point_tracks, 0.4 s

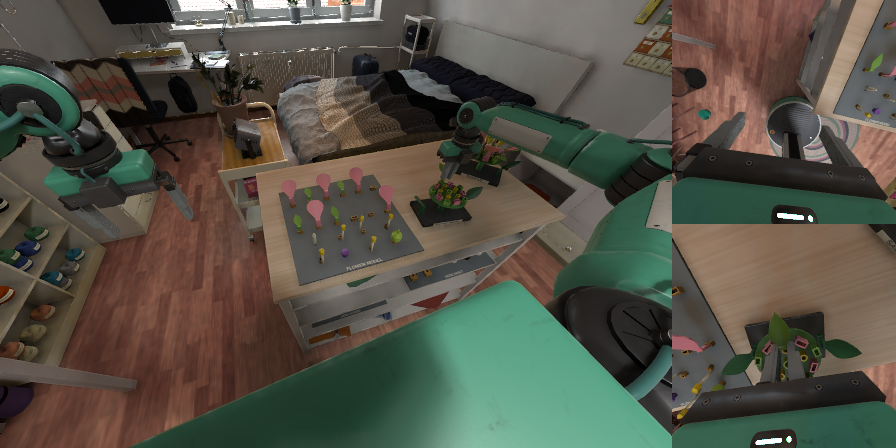R 378 -165 764, -1 65 76, 98 -14 13, 10. L -333 -6 402, -1 65 76, 93 -27 24, 110. Base. Camera 1449, 1 -65 -76
0: (461.2, 142.2, 0.672)
1: (441.6, 175.1, 0.762)
2: (449.8, 174.1, 0.766)
10: (95.9, 162.7, 0.311)
11: (189.2, 210.4, 0.418)
12: (107.1, 229.8, 0.386)
base: (0.000, 0.000, 0.000)

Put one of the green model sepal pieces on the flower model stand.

0: (458.8, 146.7, 0.684)
1: (440.2, 178.6, 0.774)
2: (447.5, 177.6, 0.778)
10: (95.8, 162.7, 0.311)
11: (189.2, 210.3, 0.418)
12: (107.2, 229.8, 0.387)
